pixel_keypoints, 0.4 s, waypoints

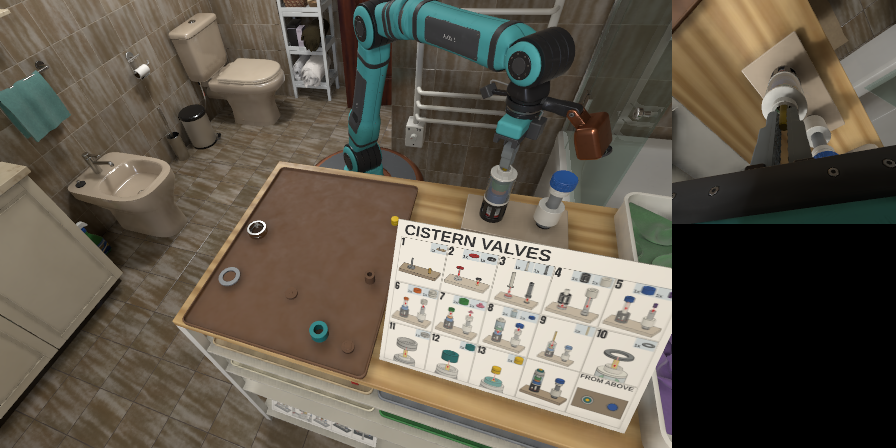R 376 -140 793, 11 66 74, 67 -60 44, 9. Base. Camera 737, -11 -66 -74

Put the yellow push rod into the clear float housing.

R683336507664415503672401509 B500500500
